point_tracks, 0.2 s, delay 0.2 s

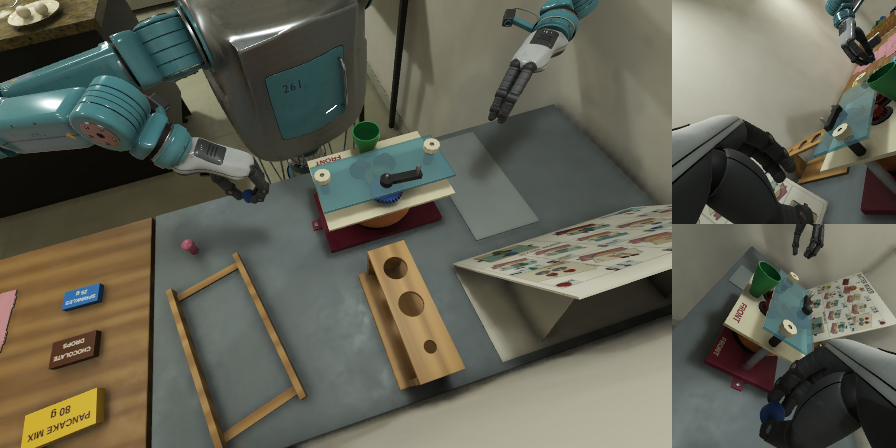R -161 -54 544, 7 49 87, 100 0 -8, 14, tips 16 31 124, 24 61 125, 7 59 125. L 303 -205 552, -20 80 56, 52 -40 75, 36, tips 16 -21 125, 23 -72 125, 7 -72 125. Base. Camera 603, -8 -49 -87
0: (219.3, 145.5, 0.441)
1: (237.1, 193.2, 0.546)
2: (255.5, 193.0, 0.543)
3: (0.016, 0.031, 0.124)
4: (0.024, 0.061, 0.125)
5: (0.007, 0.059, 0.125)
10: (537.6, 36.0, 0.485)
11: (501.3, 109.5, 0.573)
12: (498.1, 113.1, 0.531)
13: (0.016, -0.021, 0.125)
14: (0.023, -0.072, 0.125)
15: (0.007, -0.072, 0.125)
base: (0.000, 0.000, 0.000)

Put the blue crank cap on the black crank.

0: (282.8, 124.4, 0.417)
1: (293.7, 177.4, 0.522)
2: (304.5, 179.6, 0.518)
3: (0.017, 0.042, 0.121)
4: (0.023, 0.055, 0.124)
5: (0.006, 0.055, 0.123)
10: (537.8, 36.1, 0.485)
11: (501.4, 109.6, 0.574)
12: (498.2, 113.3, 0.531)
14: (0.023, -0.073, 0.125)
